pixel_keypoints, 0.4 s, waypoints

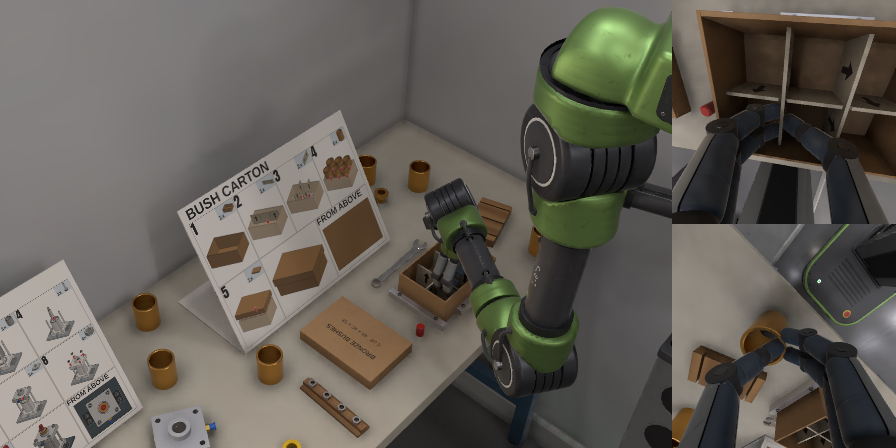R 429 25 1729, -2 70 71, 10 71 -70, 0, tips 0 -8 144, 12 5 145, -12 5 146. L 222 118 1653, -11 79 60, 68 -38 63, 0, tips 0 6 144, 12 -9 146, -12 -9 146. Base. Camera 1249, 2 -74 -68

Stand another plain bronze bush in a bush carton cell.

R707417467692480469697490469t500519489i500486492m500485492 L625504490617574491609582489t500503500i500497500m500497500 B500500500
